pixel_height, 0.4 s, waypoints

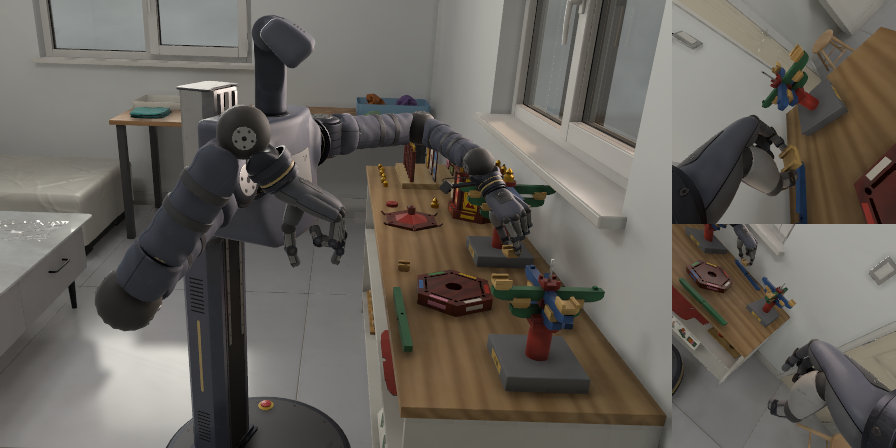R -19 362 826, 0 100 -1, 98 0 21, 29, tips 15 16 125, 15 77 126, 7 43 74, -10 40 66, -22 39 59. L 423 518 1263, 32 94 -12, -20 20 96, 18, tips 14 -22 124, 15 -66 125, 6 -44 67, -10 -42 59, -22 -41 54. Base. Camera 694, 1 35 94, 100 -3 0

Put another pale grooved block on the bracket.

R315256332500500500500t500500500m500500500r500500500l500500499 L543254200499510500485t501489498i501510497m500499497r500499498l500499498
